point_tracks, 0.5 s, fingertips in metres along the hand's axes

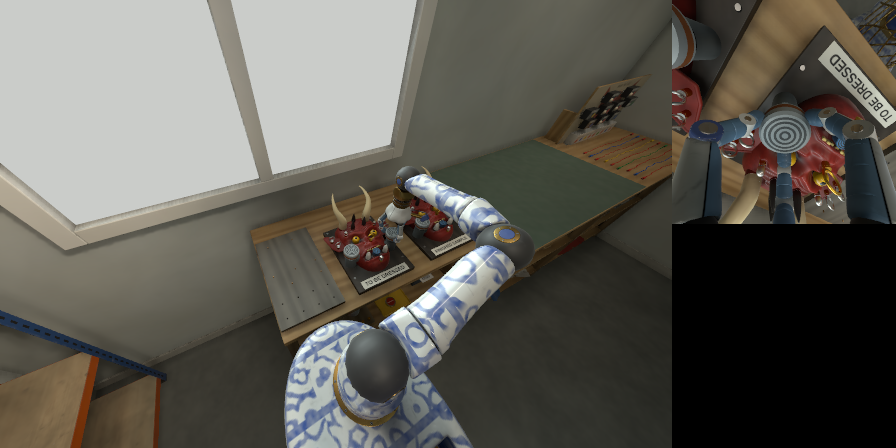R 223 33 874, 0 69 72, -81 42 -40, 52, tips 0 -33 146, 31 17 146, -29 17 146. Base. Camera 1610, 0 -69 -72
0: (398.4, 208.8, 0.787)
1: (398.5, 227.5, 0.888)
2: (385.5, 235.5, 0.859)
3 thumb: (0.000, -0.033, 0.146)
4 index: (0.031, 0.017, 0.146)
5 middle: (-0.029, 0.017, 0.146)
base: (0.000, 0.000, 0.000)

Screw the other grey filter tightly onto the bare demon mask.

0: (398.1, 209.2, 0.787)
1: (398.7, 230.5, 0.879)
2: (385.1, 232.9, 0.871)
3 thumb: (0.000, -0.023, 0.143)
4 index: (0.016, 0.009, 0.141)
5 middle: (-0.016, 0.009, 0.142)
